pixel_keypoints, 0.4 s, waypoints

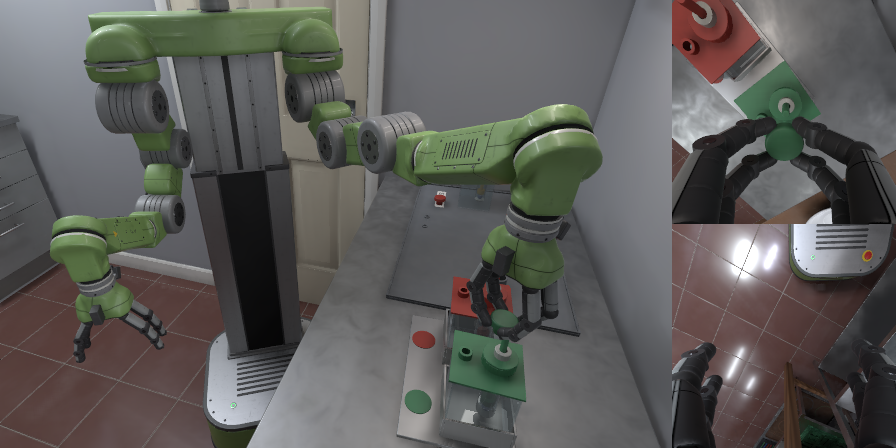R -438 244 815, 1 85 52, 98 -12 18, 126, tips 18 -74 147, 18 74 147, -18 74 147, -18 -74 147. L 236 134 560, 1 85 52, 55 43 -72, 14, tips 19 15 145, 18 -15 145, -18 -13 145, -18 14 145. Base. Camera 1454, -1 -86 -52

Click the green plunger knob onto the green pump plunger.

R269609500248685500324667500 L685540507671650514660637496t499486494i502520491m502517493r502482493 B500500500
